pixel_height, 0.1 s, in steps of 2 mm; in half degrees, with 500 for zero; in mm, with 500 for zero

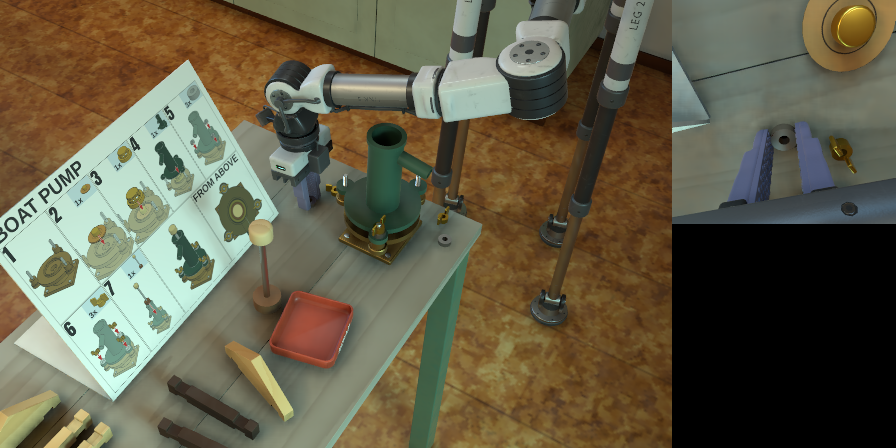R -43 1013 992, 11 99 -8, 54 1 84, 21. Camera 1787, 0 74 68, 100 0 0

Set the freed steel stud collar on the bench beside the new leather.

R308197387501500500479
